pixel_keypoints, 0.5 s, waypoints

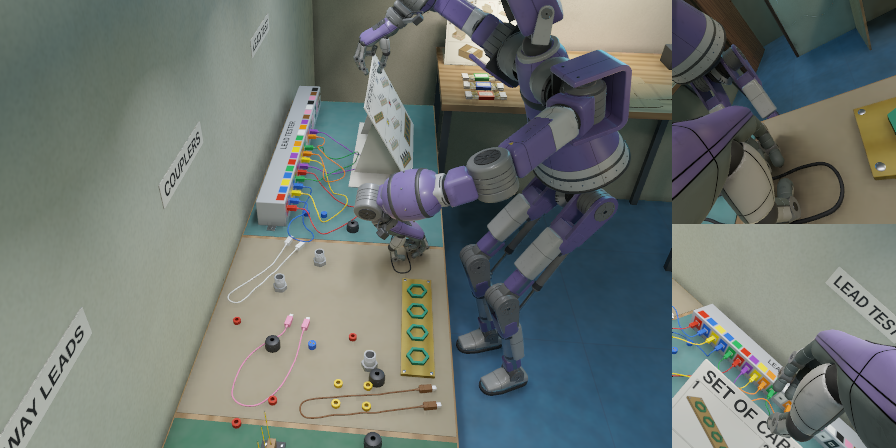R 103 -438 1624, -1 79 61, -100 4 -7, 23, tips 15 27 125, 24 66 125, 6 66 125, -10 40 66. L 185 92 1482, 1 80 60, -95 19 -24, 7, tips 18 -31 106, 18 -63 107, 6 -44 74, -10 -40 66. Base. Camera 966, -1 -80 -60

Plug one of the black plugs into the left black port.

R537205500544268500526268500t500500500i500499500m500501500r500500500 L573497500566553501573551500t500495501i501507500m500500500r500500499 B500500500
